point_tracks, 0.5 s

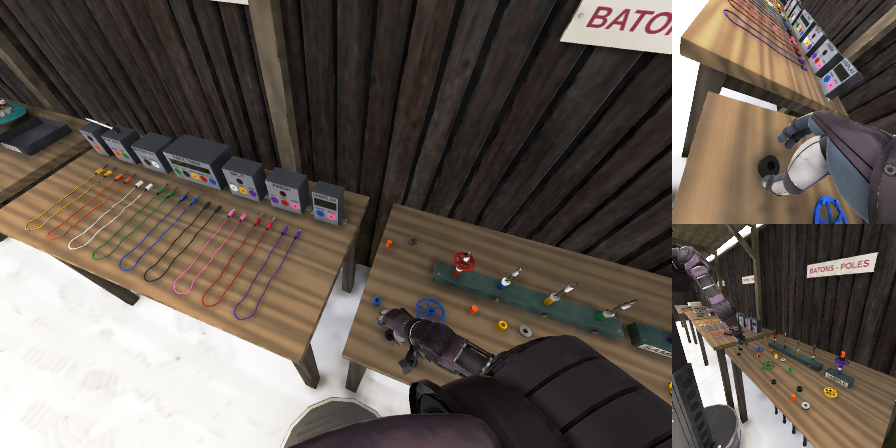R 148 295 742, 0 62 79, -56 -65 51, 47, tips 13 10 104, 20 69 105, 5 69 105, -8 34 55, -18 33 50. Base. Camera 805, 0 -62 -79
0: (396.9, 315.6, 0.648)
1: (397.3, 341.4, 0.725)
2: (381.3, 320.6, 0.759)
3: (0.013, 0.010, 0.104)
4: (0.020, 0.069, 0.105)
5: (0.005, 0.069, 0.105)
6: (-0.008, 0.034, 0.055)
7: (-0.018, 0.033, 0.050)
base: (0.000, 0.000, 0.000)

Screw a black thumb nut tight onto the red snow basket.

0: (396.9, 318.6, 0.667)
1: (395.7, 341.3, 0.748)
2: (383.1, 325.0, 0.775)
3: (0.013, 0.017, 0.104)
4: (0.020, 0.060, 0.105)
5: (0.005, 0.061, 0.105)
7: (-0.017, 0.033, 0.049)
